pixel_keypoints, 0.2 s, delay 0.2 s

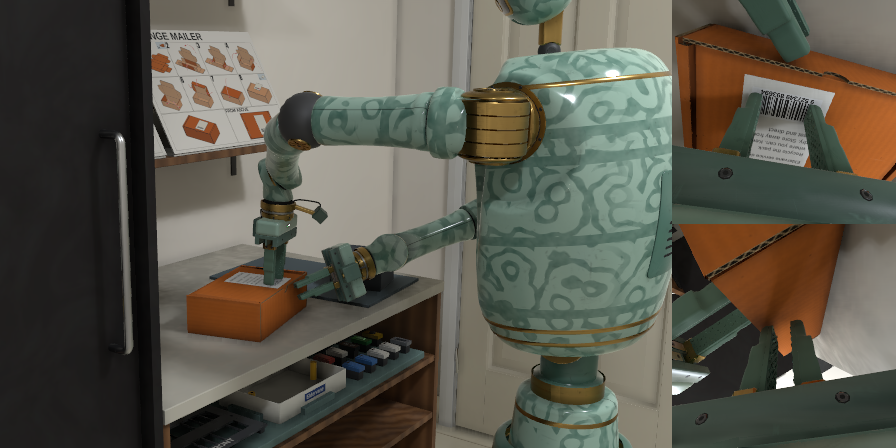R -67 131 1717, -86 34 -38, 33 94 10, 14. L -124 103 1721, -8 97 21, -30 18 -94, 40. Base. Camera 544, 1 -98 -21

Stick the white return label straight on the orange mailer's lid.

R516564500462583500469610500 L445491499436585497448573500 B500500500
